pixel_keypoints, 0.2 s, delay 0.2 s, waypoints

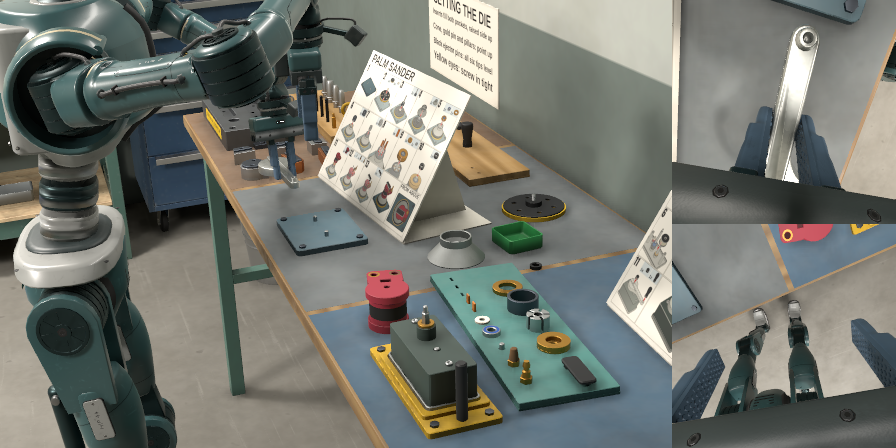R -44 -160 1681, 6 92 39, 11 38 -92, 110. L -106 -106 2237, 14 98 17, -94 18 -28, 22. Base. Camera 832, -6 -92 -39

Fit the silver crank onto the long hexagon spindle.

R465232500 L456299440462391442471388440 B500500500
